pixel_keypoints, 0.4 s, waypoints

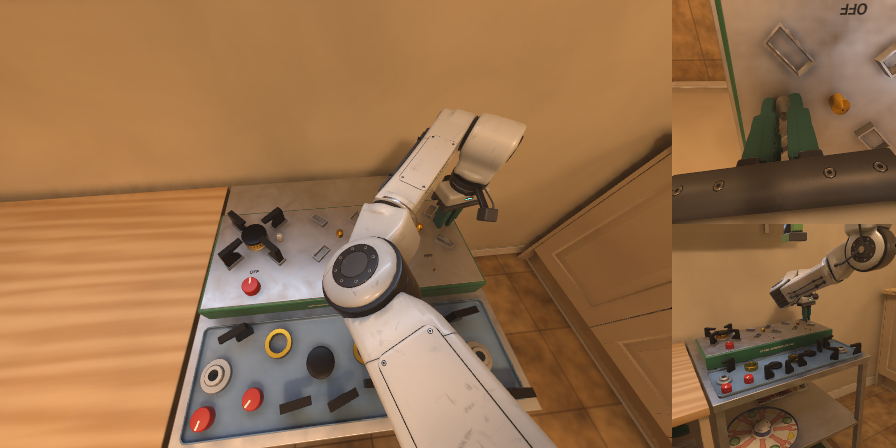R 268 -9 564, 0 59 81, -96 22 -16, 13. Base. Head 10 54. Camera 1329, 0 -59 -81

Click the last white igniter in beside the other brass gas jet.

R624447517606495513600499516 B500500500
